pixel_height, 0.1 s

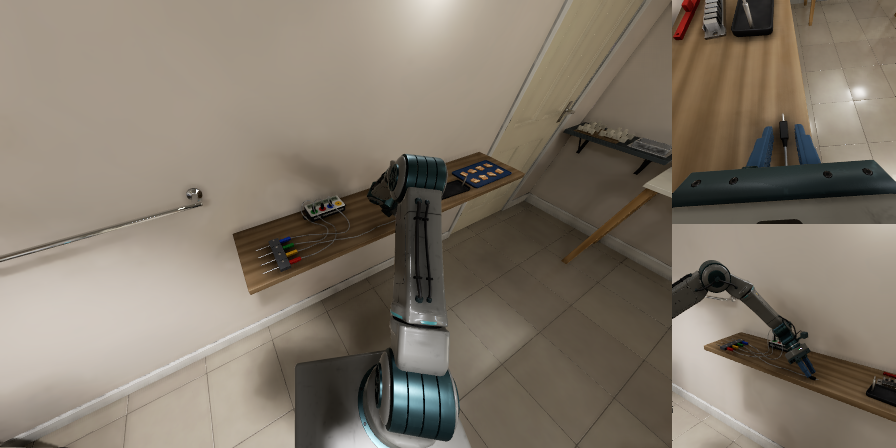R 287 657 730, 59 74 31, 47 0 -88, 28. Base. Camera 686, 0 70 71, 100 0 0

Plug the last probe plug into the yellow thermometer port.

R401215018500500500500 B500500500
